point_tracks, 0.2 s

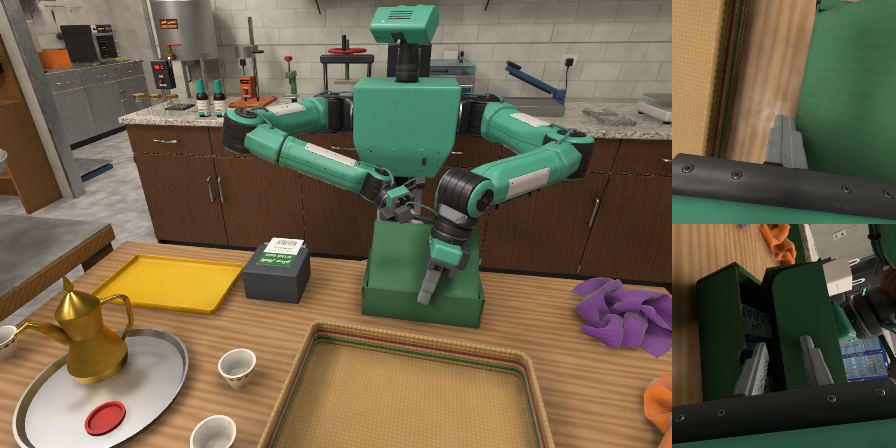R 187 32 826, 40 63 -67, -8 -70 -71, 36. L 166 136 717, -26 91 31, 19 -26 95, 0. Base. Camera 529, -2 -88 -47
0: (393.5, 204.5, 0.906)
1: (420.7, 246.1, 0.846)
2: (422.7, 228.7, 0.806)
10: (446.0, 237.9, 0.680)
11: (423.3, 293.3, 0.726)
12: (423.6, 298.0, 0.708)
base: (0.000, 0.000, 0.000)

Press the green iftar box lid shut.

0: (393.7, 201.0, 0.900)
1: (420.4, 247.2, 0.861)
2: (422.8, 229.4, 0.803)
10: (445.8, 238.6, 0.687)
11: (422.9, 294.3, 0.730)
12: (423.2, 299.3, 0.708)
